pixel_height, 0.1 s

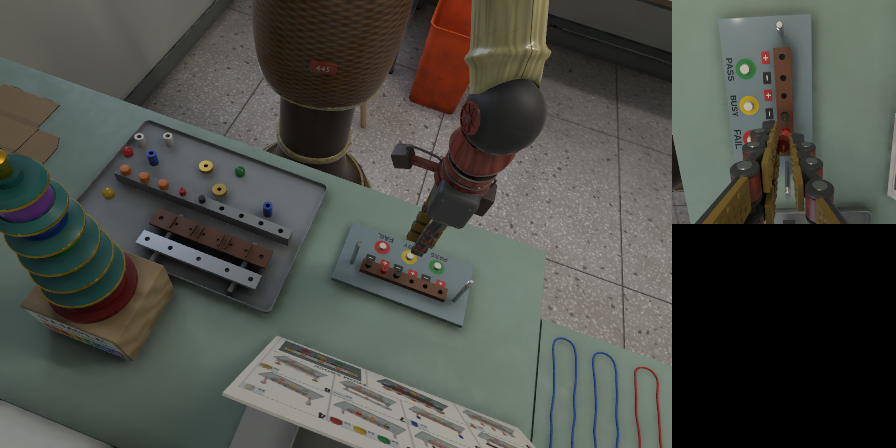R 212 583 342, -1 100 2, -33 1 -94, 9. Base. Camera 743, 11 84 53, 99 -13 0

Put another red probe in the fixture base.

R428257124499500499491 B500500500
